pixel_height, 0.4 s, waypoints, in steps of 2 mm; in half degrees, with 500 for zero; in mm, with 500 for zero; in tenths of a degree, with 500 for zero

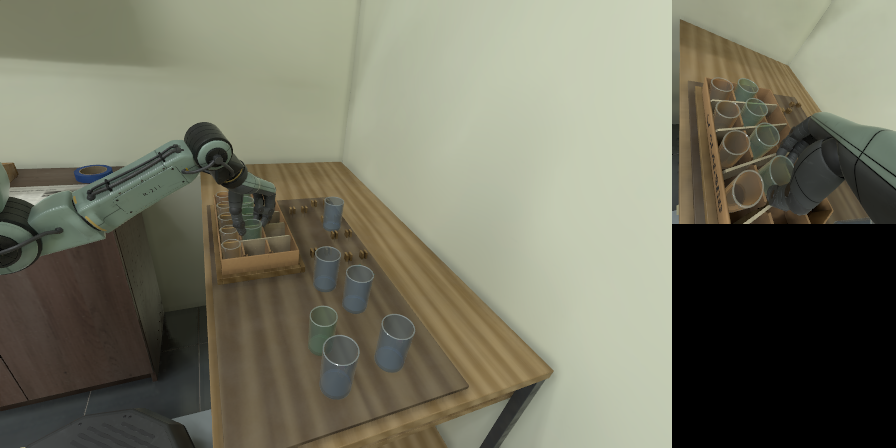R -170 435 715, 1 100 0, 50 0 87, 43, tips 20 23 149, 31 85 150, 8 86 150, -13 52 68. Base. Camera 1331, 5 50 86, 99 -10 0

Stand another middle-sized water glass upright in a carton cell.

R251222448500500500499t500499500i500501500m499500500r500499500 B500500500
